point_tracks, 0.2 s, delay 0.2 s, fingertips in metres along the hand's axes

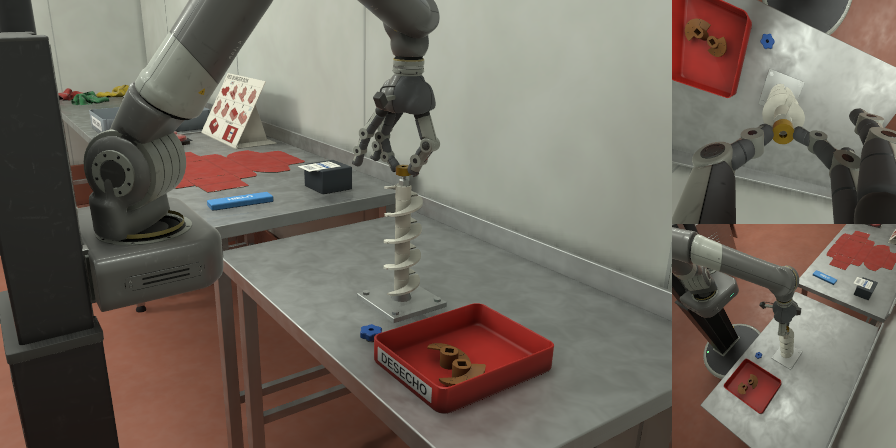R 136 -123 1249, -1 94 35, -75 -24 62, 24, tips 0 -26 175, 30 94 176, 0 21 178, -30 94 176. Camera 610, -1 -94 -33
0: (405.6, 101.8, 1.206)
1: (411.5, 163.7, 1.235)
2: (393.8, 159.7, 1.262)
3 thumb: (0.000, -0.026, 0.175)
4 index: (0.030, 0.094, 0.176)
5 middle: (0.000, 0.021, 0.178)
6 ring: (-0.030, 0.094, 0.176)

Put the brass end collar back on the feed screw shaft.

0: (405.3, 112.2, 1.213)
1: (408.1, 172.8, 1.247)
2: (396.6, 170.1, 1.264)
3 thumb: (0.000, -0.010, 0.170)
5 middle: (0.000, -0.001, 0.169)
